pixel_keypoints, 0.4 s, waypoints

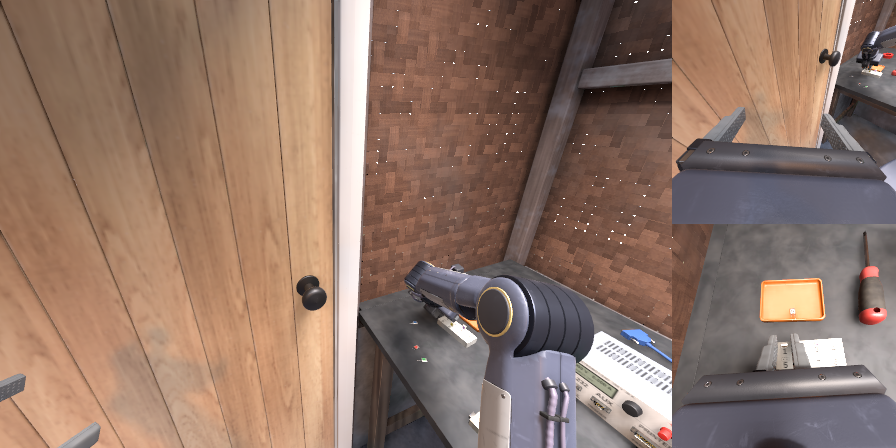R 338 265 757, 57 58 58, 47 35 -81, 19. L -316 204 277, 25 -6 97, 93 31 -22, 110. Base. Camera 1379, 0 -92 -40

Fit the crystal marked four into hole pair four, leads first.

R601600482609621484620633483 L073916500 B500500500
